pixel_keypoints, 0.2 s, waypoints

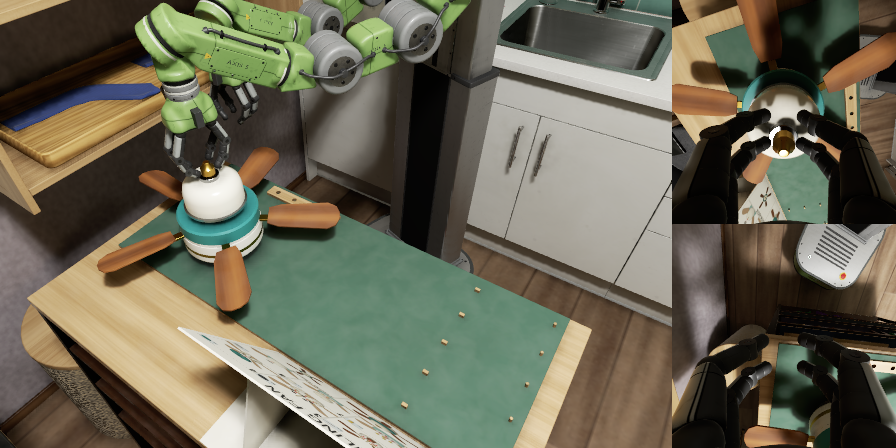R -249 -277 1237, 3 72 69, 89 29 -35, 31, tips 18 -24 146, 18 23 146, -18 23 146, -18 -23 146. L -260 -119 959, 4 72 69, 78 -45 43, 28, tips 18 22 147, 18 -23 147, -18 -23 146, -18 23 146. Base. Camera 786, -3 -72 -69

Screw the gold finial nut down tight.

R392268500391330501410338499t500500500i500500500m500500500r500500500 L350327498371402497357415498t500496499i500506498m500506498r500494498 B500500500
